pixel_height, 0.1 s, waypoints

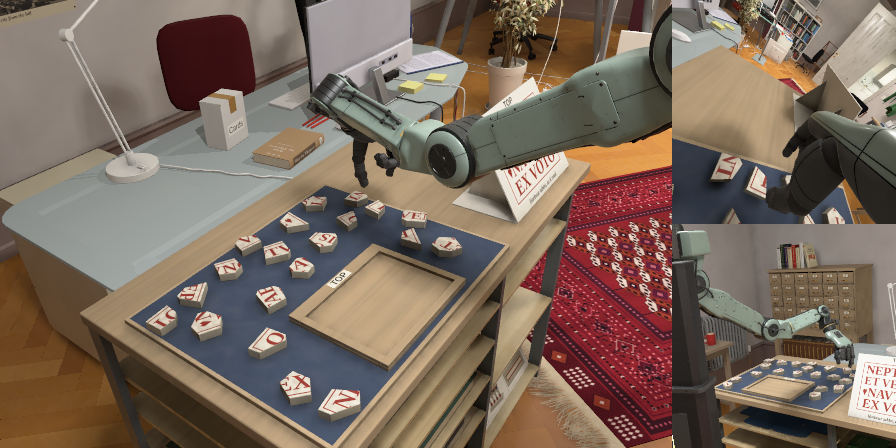R 61 657 1210, 0 100 0, 82 0 58, 35, tips 19 19 148, 19 93 150, 8 53 90, -13 48 80. Base. Camera 777, -3 55 84, 100 5 0

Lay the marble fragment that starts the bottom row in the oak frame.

R376187085501499500499t500499500i500500500m500500500r500500500 B500500500
